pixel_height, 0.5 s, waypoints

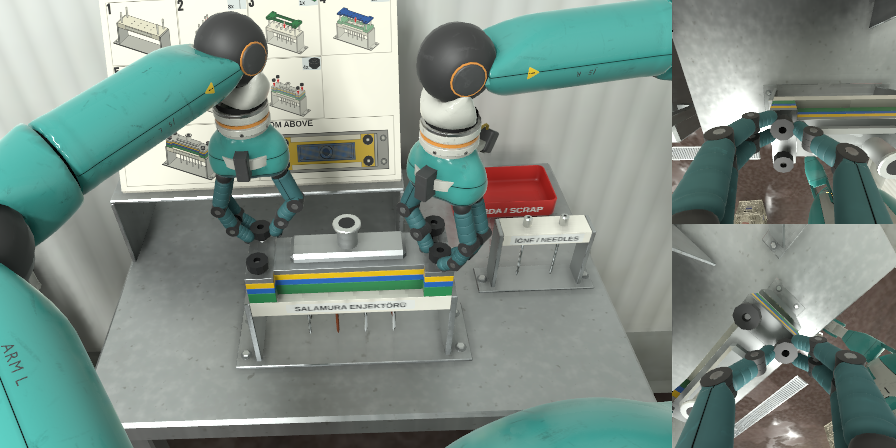R 95 500 512, -1 100 -1, 74 0 -67, 16, tips 0 -17 145, 12 16 146, -12 16 146. L -118 501 564, 0 100 0, 100 0 -6, 16, tips 0 17 145, 12 -16 147, -12 -16 147. Base. Camera 692, -3 66 75, 100 5 0

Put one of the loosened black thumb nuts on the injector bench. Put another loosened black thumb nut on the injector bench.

R439249191500375501485t500521490i500484494m500486494 L261225191500375500486t500478490i500517493m500516493 B500500500
